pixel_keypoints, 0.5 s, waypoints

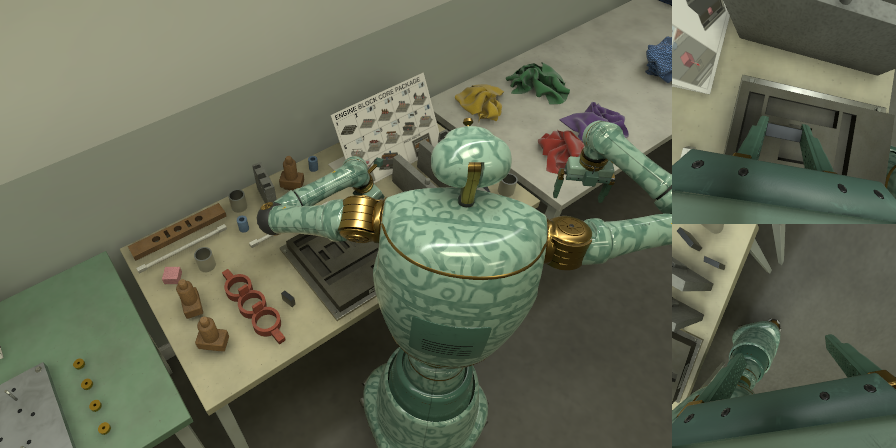R 684 -81 1504, 5 66 75, 98 11 -16, 110. L 135 -75 1782, 38 40 84, 56 62 -55, 43. Base. Camera 2221, -4 -65 -76

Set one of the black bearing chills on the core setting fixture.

R753408500 L534458497551487499541474496 B500500500
